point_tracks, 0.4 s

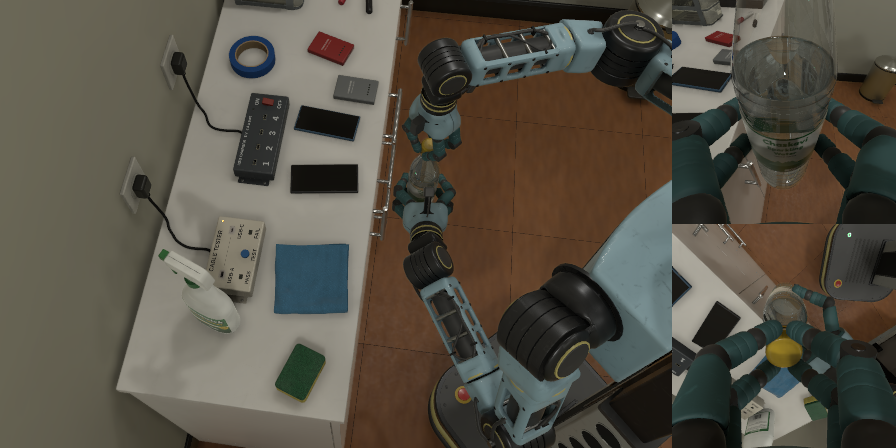R 170 -143 1221, 2 42 91, 65 68 -34, 2, tips 19 -9 130, 19 10 130, -19 11 131, -19 -11 131. L 173 -76 1345, 5 -68 74, 100 3 -4, 50, tips 19 33 131, 19 -34 131, -19 -34 131, -19 33 131. Camera 1314, -2 -43 -90
0: (436.1, 105.7, 1.113)
1: (424.4, 140.3, 1.225)
2: (432.9, 148.2, 1.218)
3: (0.019, -0.009, 0.130)
4: (0.019, 0.010, 0.130)
5: (-0.019, 0.011, 0.131)
6: (-0.019, -0.011, 0.131)
10: (424.6, 225.9, 1.257)
11: (439.3, 185.6, 1.344)
12: (404.1, 184.6, 1.347)
13: (0.019, 0.033, 0.131)
14: (0.019, -0.034, 0.131)
15: (-0.019, -0.034, 0.131)
16: (-0.019, 0.033, 0.131)

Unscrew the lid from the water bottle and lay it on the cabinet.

0: (437.0, 102.6, 1.105)
1: (423.8, 141.3, 1.214)
2: (434.9, 142.1, 1.213)
3: (0.019, -0.002, 0.127)
4: (0.019, 0.000, 0.125)
5: (-0.019, -0.002, 0.125)
6: (-0.019, 0.001, 0.125)
10: (424.7, 226.0, 1.256)
11: (435.8, 185.4, 1.343)
12: (407.8, 184.6, 1.345)
13: (0.019, 0.026, 0.130)
14: (0.019, -0.021, 0.129)
15: (-0.019, -0.022, 0.129)
16: (-0.019, 0.020, 0.129)
